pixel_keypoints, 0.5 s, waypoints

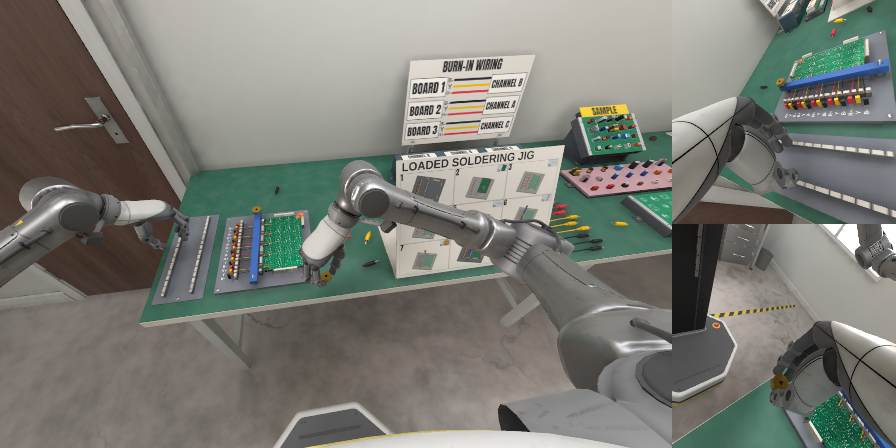R -24 118 597, 1 66 75, -78 47 -40, 18, tips 15 31 134, 26 65 136, 7 66 136, -11 46 60. L -418 41 665, 0 67 75, -66 56 -50, 31, tips 15 -27 134, 25 -74 135, 7 -74 135, -12 -75 131. Base. Camera 597, 0 -66 -75

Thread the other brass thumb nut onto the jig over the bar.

R424527525439568516431577526t499512497i499495498m500493497r500499501 L312473500329530503346515497t500501499i500499500r500500500 B500500500
